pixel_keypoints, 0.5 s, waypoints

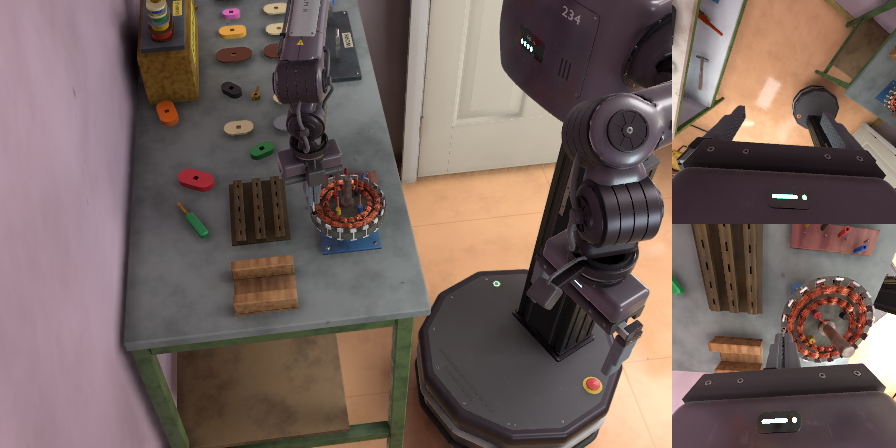R -45 -51 1543, 2 65 76, 96 -24 17, 1. L 279 120 938, 3 64 76, -53 -64 56, 110. Base. Camera 1269, -3 -65 -76

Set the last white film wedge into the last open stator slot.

R473398503472466503480463503 L758560500 B500500500
